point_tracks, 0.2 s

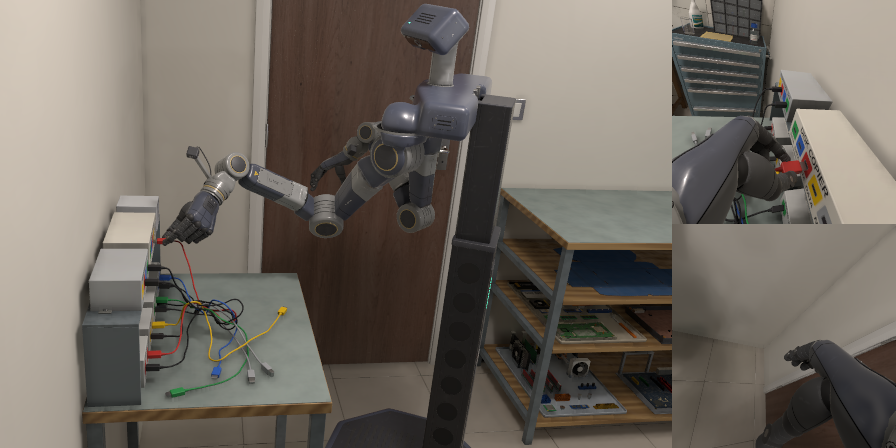R -20 -111 2239, -8 93 36, -95 -18 26, 96, tips 15 -12 123, 21 106 124, 4 106 125, -13 107 122, -28 104 102. L -384 32 1554, -75 66 3, -29 -37 88, 4, tips 15 -34 125, 15 -60 126, 7 -45 63, -10 -43 56, -22 -41 51. Base. Camera 834, 8 -93 -36
0: (331.6, 153.9, 2.196)
1: (345.7, 192.1, 2.224)
2: (312.3, 186.3, 2.254)
3: (0.015, -0.012, 0.123)
4: (0.021, 0.106, 0.124)
5: (0.004, 0.106, 0.125)
6: (-0.013, 0.107, 0.122)
7: (-0.028, 0.104, 0.102)
10: (205.8, 202.4, 1.550)
11: (166.2, 235.2, 1.564)
12: (166.9, 239.2, 1.543)
13: (0.015, -0.034, 0.125)
14: (0.015, -0.060, 0.126)
15: (0.007, -0.045, 0.063)
16: (-0.010, -0.043, 0.056)
17: (-0.022, -0.041, 0.051)
base: (0.000, 0.000, 0.000)

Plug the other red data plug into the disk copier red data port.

0: (331.9, 153.8, 2.196)
1: (345.9, 192.1, 2.224)
2: (312.4, 186.2, 2.254)
10: (204.6, 202.3, 1.549)
11: (165.0, 235.4, 1.561)
12: (165.6, 238.8, 1.544)
13: (0.017, -0.056, 0.117)
14: (0.019, -0.038, 0.117)
16: (-0.011, -0.042, 0.056)
17: (-0.021, -0.041, 0.051)
